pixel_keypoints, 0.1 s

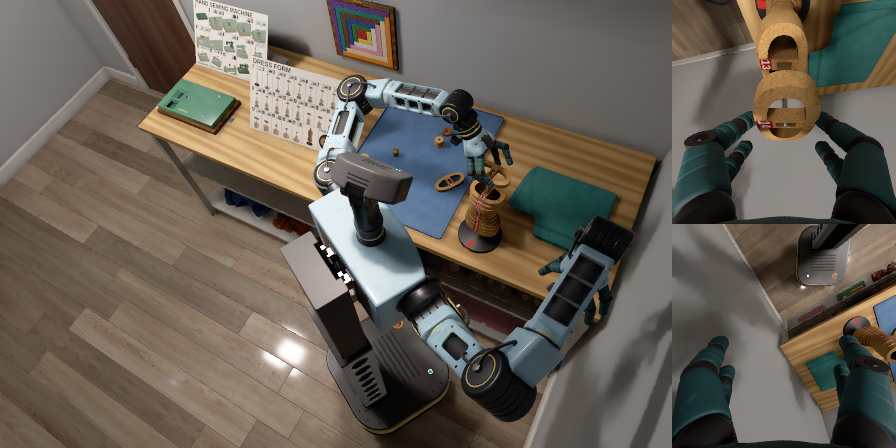R 493 138 1016, 16 50 85, -49 -71 51, 112, tips 19 -66 131, 19 66 131, -19 66 131, -19 -66 131. L 434 -143 1336, 57 71 42, 67 -70 26, 56, tips 19 38 132, 19 -34 131, -19 -44 131, -19 44 131. Base. Camera 1504, -16 -50 -85

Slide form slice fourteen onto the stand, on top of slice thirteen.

R750561500i500500500m500500500 L635380519661419516648441520t500490499i500515498m500500500r500500500 B500500500
